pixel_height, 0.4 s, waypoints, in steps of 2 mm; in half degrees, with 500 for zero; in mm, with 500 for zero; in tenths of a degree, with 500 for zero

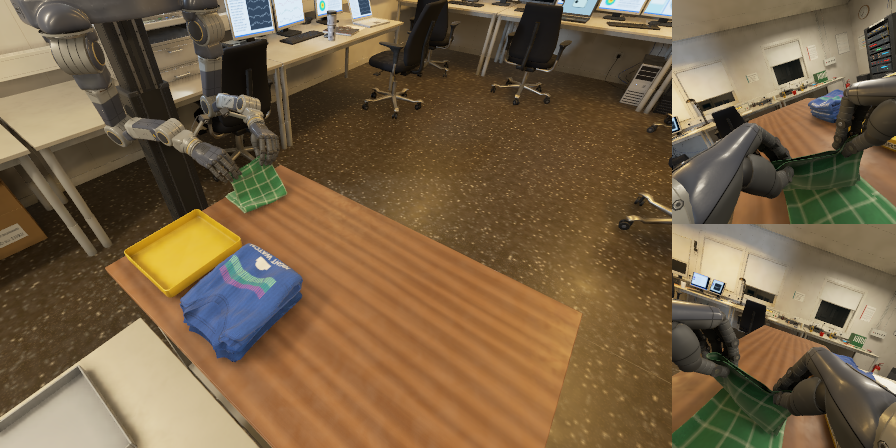R -319 606 897, 58 81 -3, 63 -47 -63, 0, tips 15 39 126, 22 50 126, 4 50 126, -12 45 121, -28 49 109. L -247 607 967, 3 81 -58, -63 46 62, 0, tips 16 -42 122, 22 -56 125, 4 -56 124, -13 -52 122, -28 -54 109. Base. Camera 1514, 1 68 73, 100 -1 0

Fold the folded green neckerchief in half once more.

R234176444497500497500t502523491i498489495m501494497r500500500 L260164444497500497500t501489496i499508497m500501499r500500500l500499500 B500500500
